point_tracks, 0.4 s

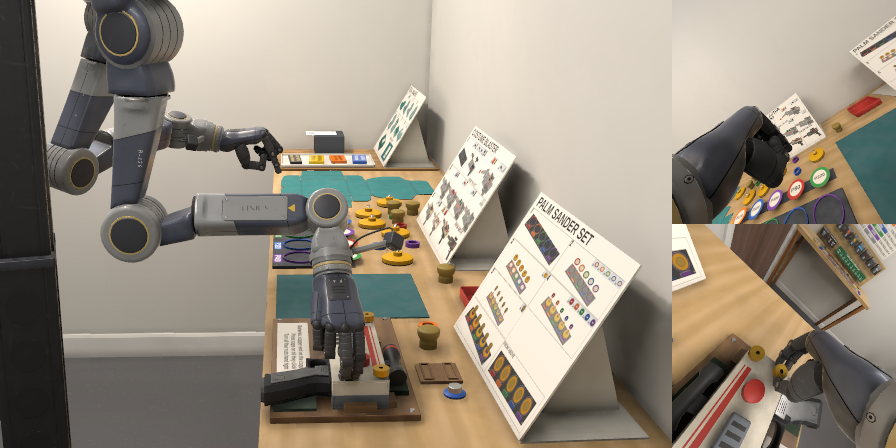R 16 215 1276, -2 96 28, 16 28 -95, 16, tips 15 32 124, 24 63 125, 6 63 124, -10 40 61, -21 40 55. L -132 -122 1881, 63 73 24, -77 62 14, 0, tips 21 -44 80, 17 -48 124, 6 -44 74, -10 -40 66, -22 -39 59. Base. Camera 614, 1 -96 -27
0: (347.6, 291.1, 1.243)
1: (343.9, 361.0, 1.293)
2: (348.1, 371.6, 1.259)
3: (0.015, 0.032, 0.124)
4: (0.024, 0.063, 0.125)
5: (0.006, 0.063, 0.124)
6: (-0.010, 0.040, 0.061)
7: (-0.021, 0.040, 0.055)
10: (239.4, 126.6, 1.851)
11: (271.9, 170.8, 1.882)
12: (278.8, 165.1, 1.879)
13: (0.021, -0.044, 0.080)
14: (0.017, -0.048, 0.124)
15: (0.006, -0.044, 0.074)
16: (-0.010, -0.040, 0.066)
17: (-0.022, -0.039, 0.059)
base: (0.000, 0.000, 0.000)

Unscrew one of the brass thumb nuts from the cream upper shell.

0: (346.7, 290.4, 1.243)
1: (339.6, 363.5, 1.283)
2: (351.0, 367.5, 1.271)
3: (0.017, 0.054, 0.116)
4: (0.022, 0.052, 0.121)
5: (0.005, 0.053, 0.121)
6: (-0.010, 0.041, 0.057)
7: (-0.022, 0.041, 0.052)
10: (238.9, 126.5, 1.851)
11: (271.4, 170.7, 1.882)
12: (278.3, 165.0, 1.879)
13: (0.021, -0.044, 0.081)
14: (0.017, -0.048, 0.125)
15: (0.006, -0.044, 0.075)
17: (-0.022, -0.039, 0.060)
